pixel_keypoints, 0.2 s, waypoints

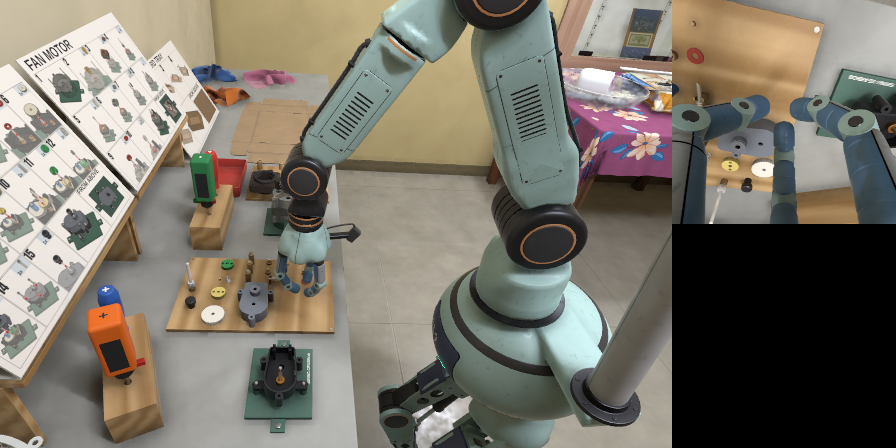R -63 118 797, -7 80 59, -28 55 -79, 16, tips 0 -21 145, 12 7 147, -11 7 146. Base. Camera 671, 8 -80 -60

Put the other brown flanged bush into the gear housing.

R475491556478553553468572551t500497502i500500500m501500500 B500500500
